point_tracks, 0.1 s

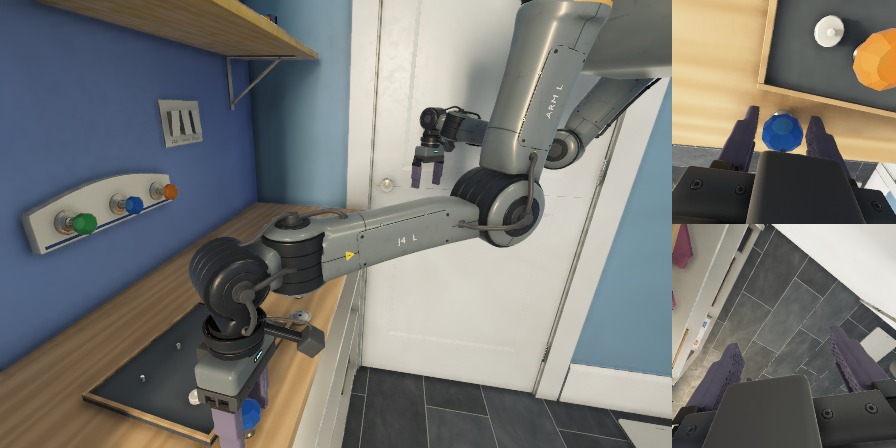R 310 -142 1094, -2 94 35, 83 -18 53, 94. L -117 250 411, -2 94 35, 26 -33 91, 52. Base. Camera 405, 2 -94 -35
0: (429.3, 145.9, 1.052)
1: (413.6, 183.6, 1.064)
2: (436.0, 179.7, 1.125)
10: (236.6, 341.9, 0.369)
11: (258.1, 393.9, 0.444)
12: (228.9, 443.7, 0.378)
base: (0.000, 0.000, 0.000)

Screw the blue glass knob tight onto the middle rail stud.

0: (429.3, 145.9, 1.052)
1: (413.5, 183.5, 1.064)
2: (436.0, 179.7, 1.125)
10: (236.6, 342.0, 0.369)
11: (253.8, 401.2, 0.433)
12: (234.4, 434.5, 0.389)
